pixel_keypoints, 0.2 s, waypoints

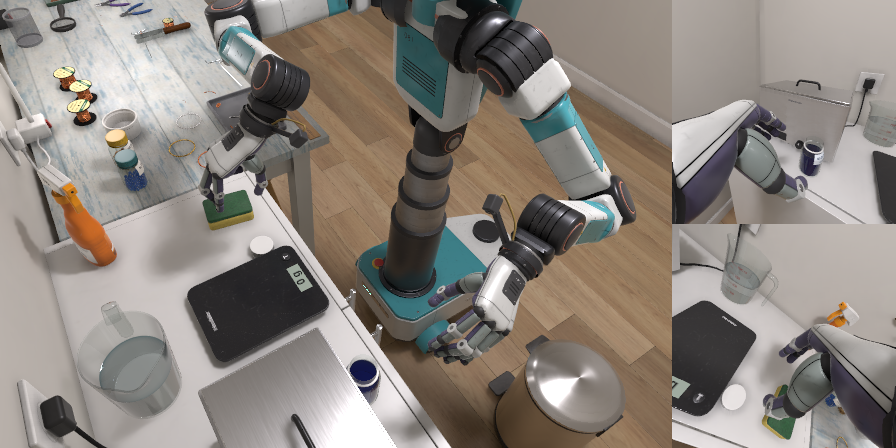R -176 -50 873, -1 65 76, -89 34 -30, 60, tips 15 10 122, 24 85 123, 6 85 123, -9 31 78, -19 32 70. L 149 144 714, -74 48 47, 13 -58 81, 74, tips 15 -3 122, 21 -92 122, 4 -92 123, -12 -93 120, -28 -92 103. Camera 782, 0 -65 -76

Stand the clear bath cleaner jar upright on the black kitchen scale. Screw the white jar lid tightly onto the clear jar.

R401400523432462521388485520t500499500i500500500m500500500r500500500l500500501 L659616554581633519593703529t500500500i500500500m500500500r500500500l500500500
